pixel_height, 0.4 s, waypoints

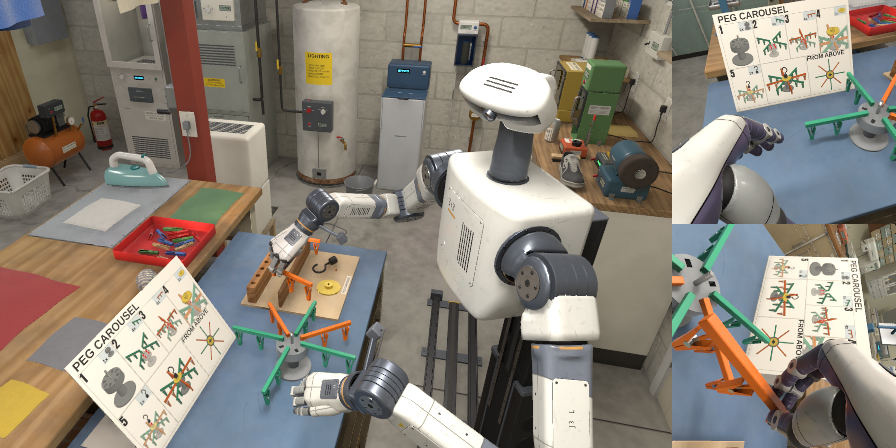R -150 808 1119, -34 91 25, -59 0 -81, 5, tips 15 37 125, 24 57 126, 6 57 126, -10 42 56, -22 42 51. L -7 788 668, 8 87 49, 99 -1 -16, 96, tips 15 12 123, 21 -106 124, 4 -106 125, -13 -107 122, -28 -104 102. Base. Camera 1016, 0 51 86, 100 -1 0

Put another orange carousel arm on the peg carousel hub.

R286302207501534501495t502513496i499494498m500494497r500500501l500500500 L329393228500500500500
